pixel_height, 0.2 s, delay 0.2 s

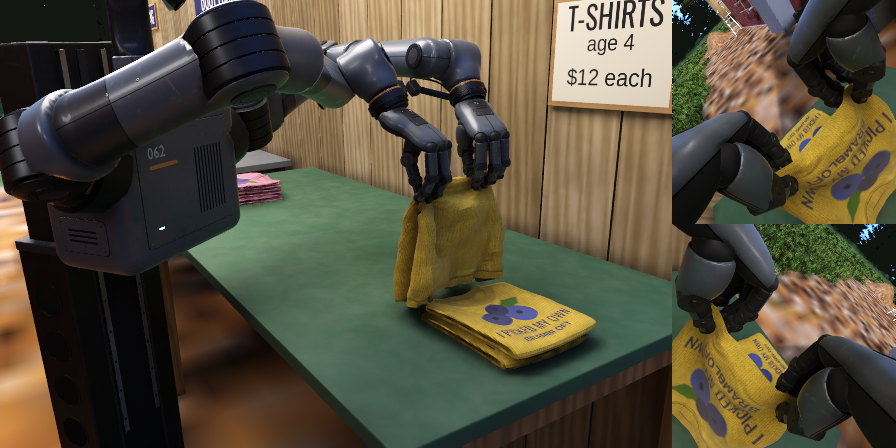R 134 219 894, -3 100 2, 77 4 -64, 2, tips 12 41 121, 24 57 124, 6 62 125, -13 54 121. L 233 219 964, 0 100 2, -32 -2 95, 2, tips 19 -40 122, 25 -59 125, 6 -58 125, -13 -53 121. Base. Camera 441, -1 29 96, 100 4 0

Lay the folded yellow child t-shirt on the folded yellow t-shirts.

R438199211502500501499t508521491i499486495m500490496r500500500 L489186212502500502498t501477489i499517493m500508496r500500501 B500500500
